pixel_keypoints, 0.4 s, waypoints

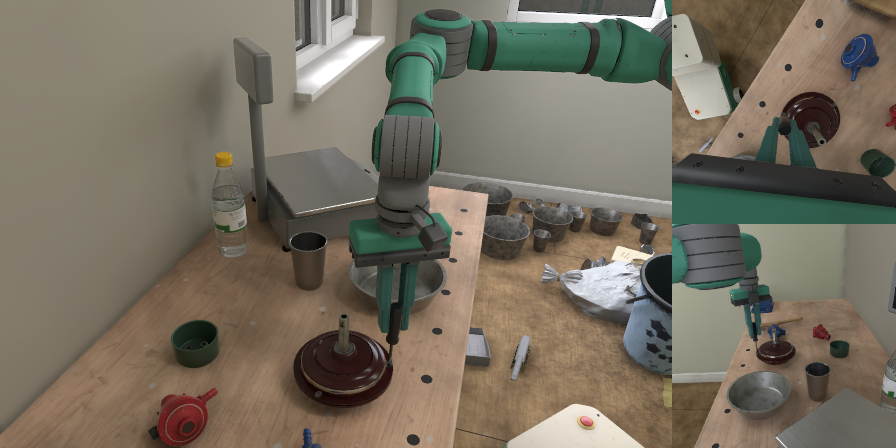R 84 142 775, 0 86 51, -98 9 -16, 17. Camera 637, 1 -87 -50

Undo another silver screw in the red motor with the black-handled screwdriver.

R562540503561634511554650491
